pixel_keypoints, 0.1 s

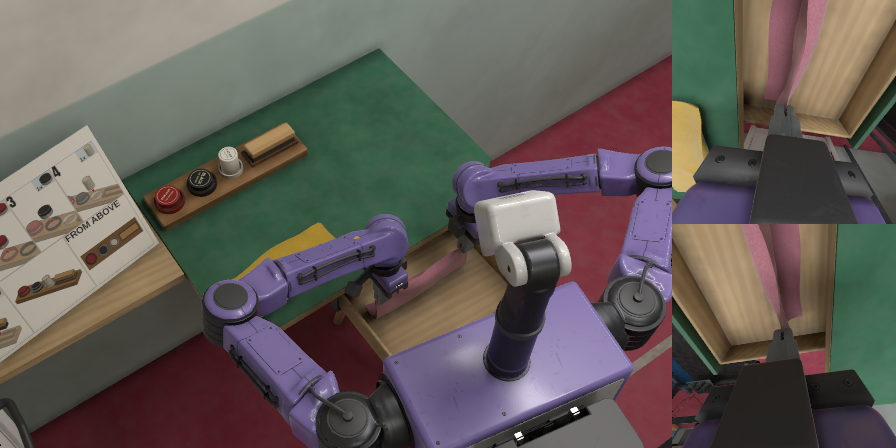R 276 43 1842, 2 57 82, -57 -67 48, 2. L 96 145 1776, 2 56 83, 57 67 -47, 2. Base. Camera 2368, -2 -56 -82

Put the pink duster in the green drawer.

R645521510641571510636563508 L560599510561649510554637510 B500500500
